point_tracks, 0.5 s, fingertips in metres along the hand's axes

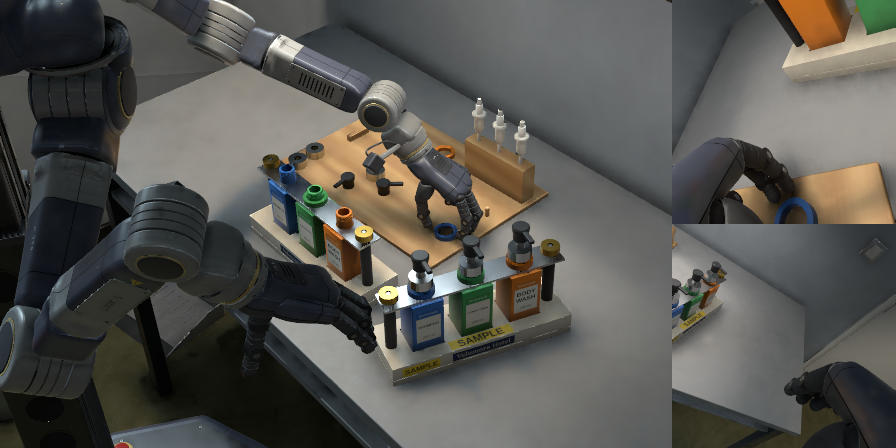R -33 126 1084, 7 77 63, 92 -29 26, 96, tips 15 -12 123, 21 106 124, 4 106 125, -13 107 122, -28 104 102. L 185 3 1780, 7 77 63, -90 -22 38, 48, tips 15 -15 124, 24 -78 125, 6 -78 125, -10 -40 66, -21 -39 60. Base. Camera 1160, -7 -77 -63
0: (291.3, 258.1, 1.008)
1: (249.5, 364.0, 1.069)
2: (354.1, 327.8, 1.099)
3 thumb: (0.015, -0.012, 0.123)
4 index: (0.021, 0.106, 0.124)
5 middle: (0.004, 0.106, 0.125)
6 ring: (-0.013, 0.107, 0.122)
7 little: (-0.028, 0.104, 0.102)
10: (443.9, 167.8, 1.704)
11: (425.8, 220.5, 1.793)
12: (463.4, 229.6, 1.767)
13 thumb: (0.015, -0.015, 0.124)
14 index: (0.024, -0.078, 0.125)
15 middle: (0.006, -0.078, 0.125)
16 ring: (-0.010, -0.040, 0.066)
17 little: (-0.021, -0.039, 0.060)
base: (0.000, 0.000, 0.000)

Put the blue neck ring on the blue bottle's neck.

0: (291.1, 257.9, 1.008)
1: (249.3, 363.9, 1.069)
2: (353.9, 327.7, 1.099)
10: (444.0, 169.1, 1.706)
11: (430.6, 222.9, 1.791)
12: (458.7, 229.7, 1.771)
13 thumb: (0.015, -0.022, 0.124)
14 index: (0.024, -0.068, 0.125)
15 middle: (0.006, -0.068, 0.125)
16 ring: (-0.010, -0.040, 0.065)
